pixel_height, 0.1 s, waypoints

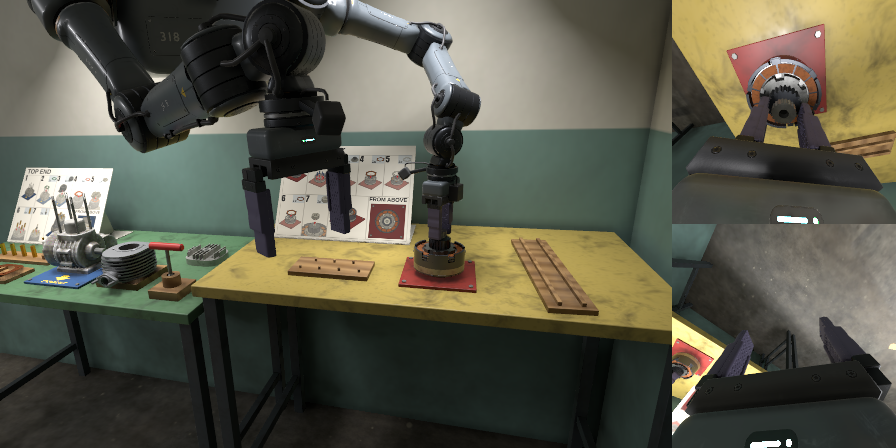R -42 156 480, 4 100 -1, -79 3 -62, 94. L 230 320 958, 0 100 0, 63 0 78, 41. Base. Camera 431, -1 29 96, 100 4 0

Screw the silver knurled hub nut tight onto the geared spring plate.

R304231275 L439230111500473500478 B500500500
